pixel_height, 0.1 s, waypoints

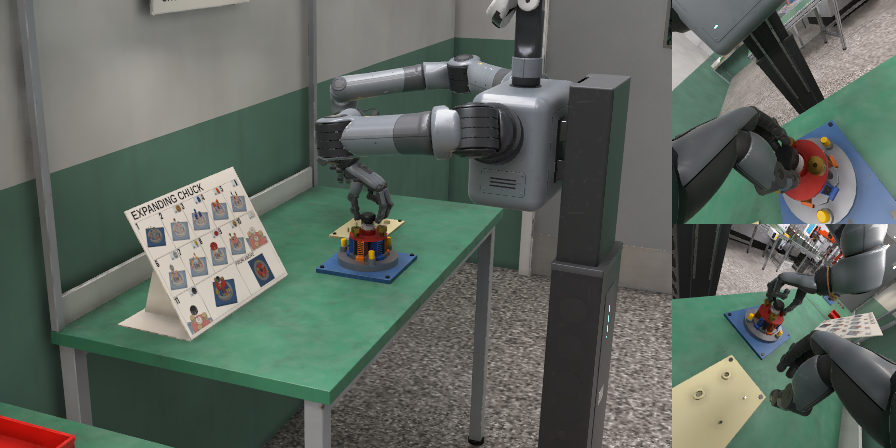R 28 641 2439, 0 100 0, -12 0 -99, 28, tips 17 25 123, 26 69 125, 6 70 124, -13 40 66. L 83 679 2184, -1 100 -2, -95 0 31, 40, tips 16 -18 124, 26 -74 125, 6 -74 125, -14 -43 58. Base. Camera 813, 0 31 95, 100 0 0

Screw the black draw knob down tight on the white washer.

R345175172500500500501t500500500i501501500m500500500r500500500 L368215135500500500507t500502500i501496500m500495500r500501504 B500500500
